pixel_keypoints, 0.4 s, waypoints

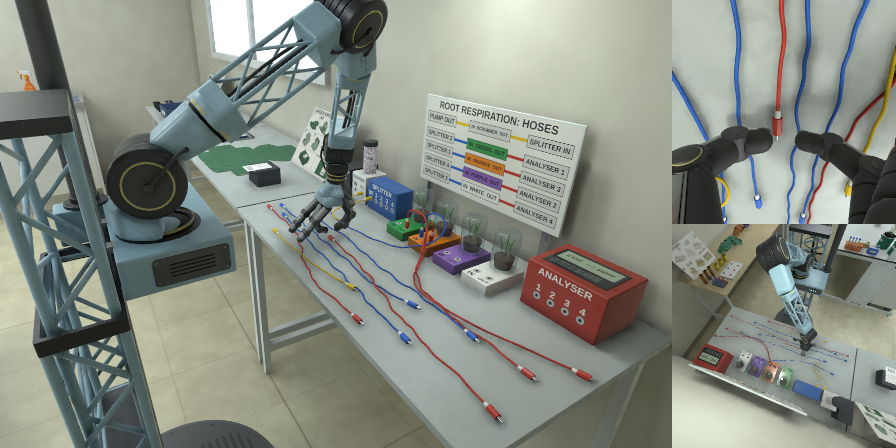R -17 21 1389, -9 88 47, -87 16 -47, 22, tips 0 -24 158, 30 124 157, 0 22 160, -30 124 157. Base. Camera 659, 0 -90 -43

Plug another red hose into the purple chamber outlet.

R499463500503511502489514499t500500500i500501500m500500500r500500500 B500500500
